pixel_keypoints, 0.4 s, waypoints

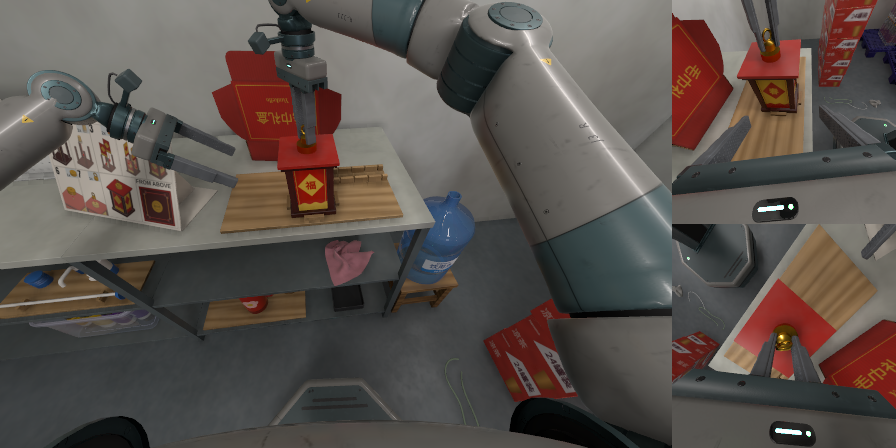R -75 -223 566, 0 67 74, -62 -59 53, 27. L -255 -143 538, 72 24 65, 33 71 -63, 128. Base. Camera 1349, 0 -67 -74

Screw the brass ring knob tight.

R464287501468370512471365490 L334374500 B500500500
